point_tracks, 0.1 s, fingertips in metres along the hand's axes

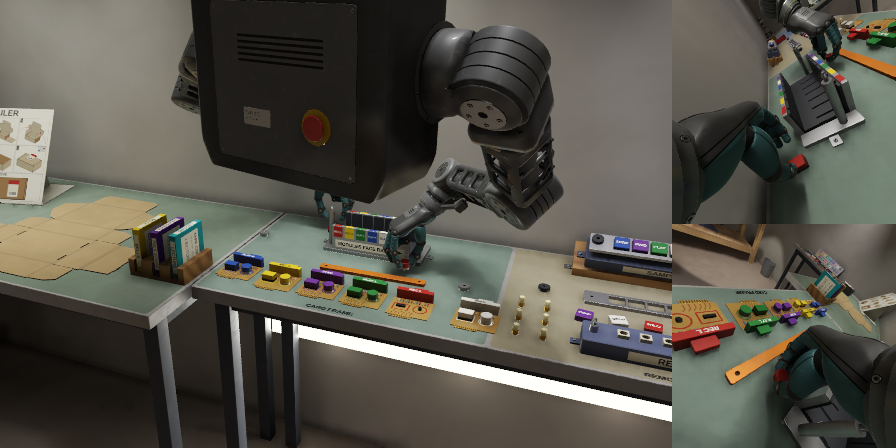R 163 87 1417, 0 93 38, -99 4 -9, 16, tips 15 31 124, 24 62 126, 6 63 125, -10 40 59. L -5 -26 1648, 9 93 36, -97 0 25, 33, tips 15 -23 124, 24 -71 126, 6 -70 125, -10 -40 66. Base. Camera 650, 0 -93 -38
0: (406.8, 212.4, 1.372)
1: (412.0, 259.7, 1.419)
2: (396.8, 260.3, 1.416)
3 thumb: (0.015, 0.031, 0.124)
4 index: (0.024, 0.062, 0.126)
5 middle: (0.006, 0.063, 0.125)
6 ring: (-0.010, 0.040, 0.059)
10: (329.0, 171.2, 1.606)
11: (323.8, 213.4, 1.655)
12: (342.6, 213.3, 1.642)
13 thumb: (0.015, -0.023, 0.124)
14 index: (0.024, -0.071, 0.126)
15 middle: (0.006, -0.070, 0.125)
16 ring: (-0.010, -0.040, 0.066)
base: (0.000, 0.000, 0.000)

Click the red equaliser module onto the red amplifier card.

0: (409.7, 212.2, 1.339)
1: (411.7, 261.1, 1.384)
2: (402.4, 260.9, 1.385)
3 thumb: (0.016, 0.045, 0.120)
4 index: (0.023, 0.054, 0.123)
5 middle: (0.006, 0.055, 0.122)
6 ring: (-0.010, 0.041, 0.057)
10: (329.1, 171.4, 1.605)
11: (323.9, 213.6, 1.654)
12: (342.7, 213.5, 1.641)
13 thumb: (0.015, -0.023, 0.123)
16 ring: (-0.010, -0.041, 0.065)
